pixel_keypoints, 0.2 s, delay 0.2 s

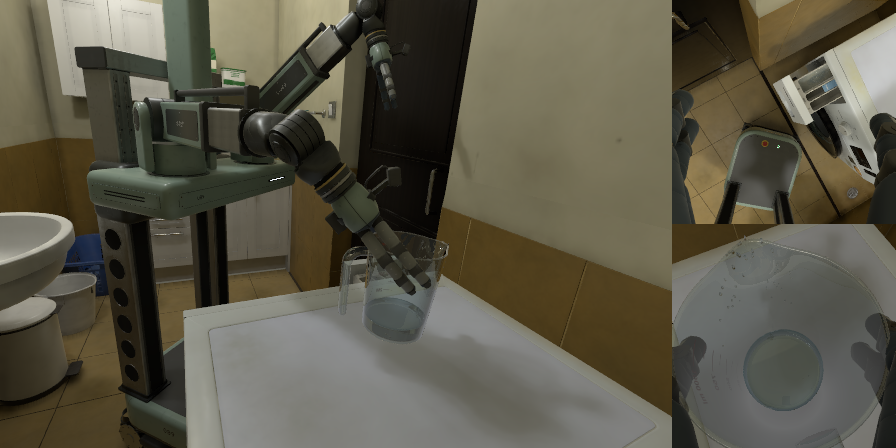R 104 60 510, 65 73 22, 2 27 -96, 116, tips 0 -69 146, 12 68 148, -12 59 148. L 156 -351 927, 26 96 13, -13 17 -98, 126, tips 0 75 145, 12 -74 147, -12 -74 147. Camera 350, 7 -95 -29

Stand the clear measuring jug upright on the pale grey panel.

R516522399564580402584645408t500516504i500490503m500474501 L543249500
